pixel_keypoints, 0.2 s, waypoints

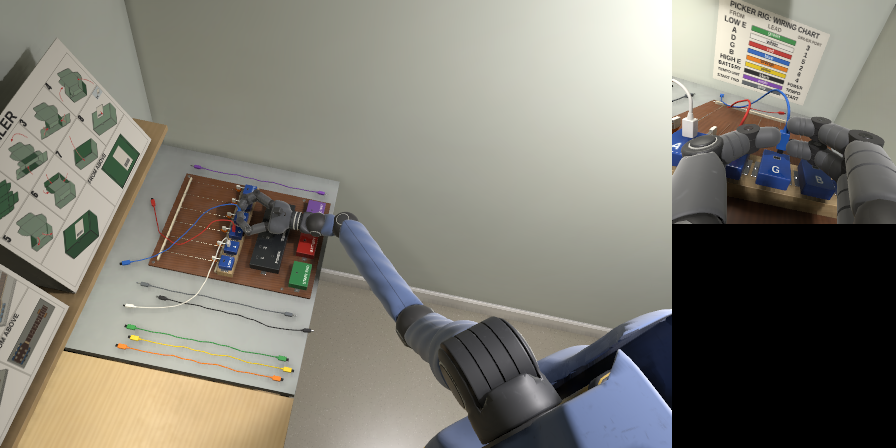R -319 -45 1743, -98 -18 6, 19 -92 34, 6, tips 0 -15 158, 15 13 159, -15 14 160. Base. Camera 1557, 12 -54 -83

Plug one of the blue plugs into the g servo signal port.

R437489502402482503403476501t500503498i500498499m500497498 B500500500
